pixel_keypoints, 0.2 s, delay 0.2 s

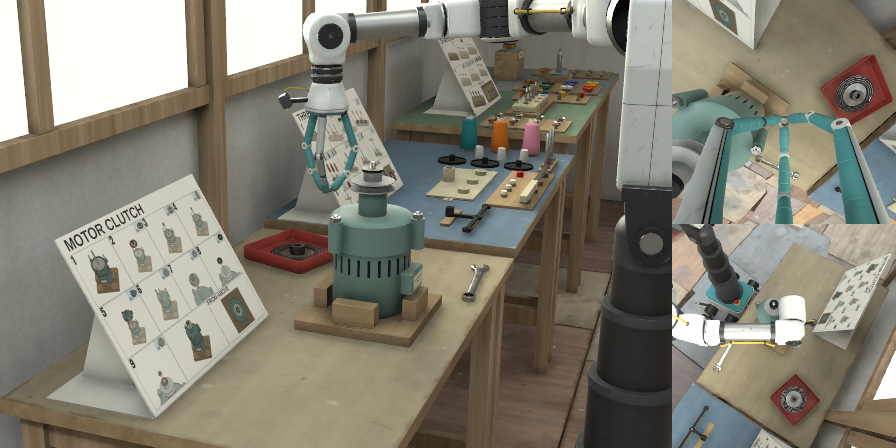R -17 -74 1843, 0 96 30, 25 -29 93, 12, tips 0 -11 199, 11 7 199, -11 7 199. Base. Camera 696, 1 -96 -29

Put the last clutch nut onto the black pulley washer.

R496331486497426489496422483t500509497i486493495m513492495 B500500500
